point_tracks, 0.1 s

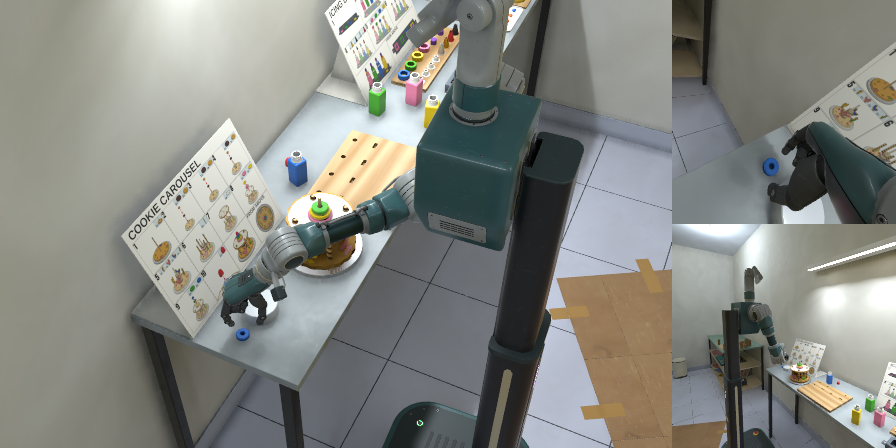R -198 211 1864, 3 74 67, -100 6 -2, 29, tips 15 16 124, 15 77 125, 6 44 74, -10 41 66, -21 39 60. Base. Camera 1530, -2 -70 -72
0: (238.5, 281.6, 1.783)
1: (255.5, 319.2, 1.864)
2: (232.9, 320.6, 1.863)
3: (0.015, 0.016, 0.124)
4: (0.015, 0.077, 0.125)
5: (0.006, 0.044, 0.074)
6: (-0.010, 0.041, 0.066)
7: (-0.021, 0.039, 0.060)
base: (0.000, 0.000, 0.000)

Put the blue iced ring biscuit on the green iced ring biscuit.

0: (237.5, 282.8, 1.787)
1: (254.5, 320.3, 1.868)
2: (232.0, 321.7, 1.866)
5: (0.006, 0.044, 0.075)
